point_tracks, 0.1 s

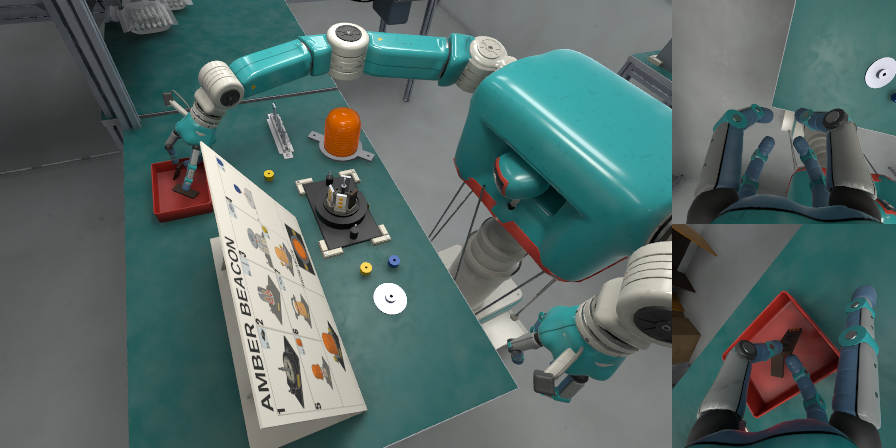R -355 -144 797, -60 61 52, 73 15 67, 10, tips 0 -12 123, 87 0 116, 0 12 122, -88 0 115. L 274 186 468, -6 59 81, -98 -18 6, 36, tips 0 25 123, 25 0 123, 0 -25 123, -25 0 123. Camera 1398, 7 -59 -81
0: (201.6, 120.6, 0.735)
1: (174.0, 158.6, 0.787)
2: (187.2, 162.1, 0.807)
3: (0.000, -0.012, 0.123)
4: (0.087, 0.000, 0.116)
5: (0.000, 0.012, 0.122)
6: (-0.088, 0.000, 0.115)
10: (597.5, 330.3, 0.372)
11: (516.7, 356.3, 0.470)
12: (558.9, 364.7, 0.467)
13: (0.000, 0.025, 0.123)
14: (0.025, 0.000, 0.123)
15: (0.000, -0.025, 0.123)
16: (-0.025, 0.000, 0.123)

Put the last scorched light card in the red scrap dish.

0: (209.1, 106.3, 0.715)
1: (180.0, 146.1, 0.767)
2: (193.8, 150.2, 0.788)
4: (0.095, 0.000, 0.110)
5: (0.000, 0.012, 0.123)
6: (-0.095, 0.000, 0.110)
10: (597.9, 329.8, 0.372)
11: (517.1, 356.0, 0.470)
12: (559.1, 364.4, 0.467)
